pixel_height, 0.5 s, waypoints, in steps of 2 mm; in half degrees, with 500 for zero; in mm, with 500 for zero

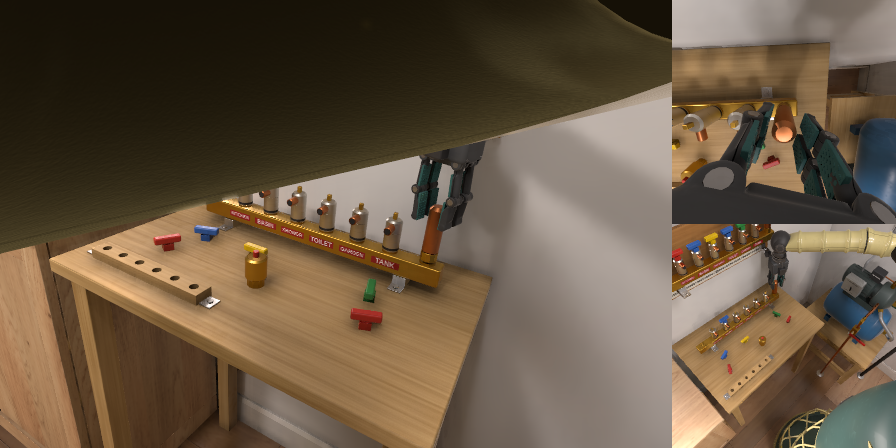R 184 224 595, 2 100 3, 68 1 -74, 38. Camera 1131, 4 40 91, 100 -9 0

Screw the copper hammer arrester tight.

R436210454500507500480
